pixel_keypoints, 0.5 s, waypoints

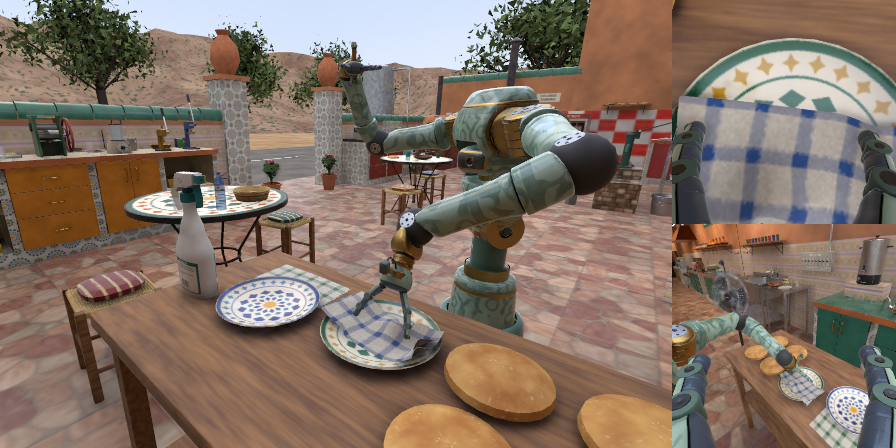R 64 -412 909, 16 35 -92, -99 3 -16, 83, tips 0 -50 96, 0 49 97. L 74 162 577, -38 91 -18, -75 -19 63, 83, tips 0 49 96, 0 -50 97. Camera 1167, 0 -96 -28

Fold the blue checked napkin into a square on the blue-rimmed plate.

R514269500 L570526504521609504572642504t500500501i500501500
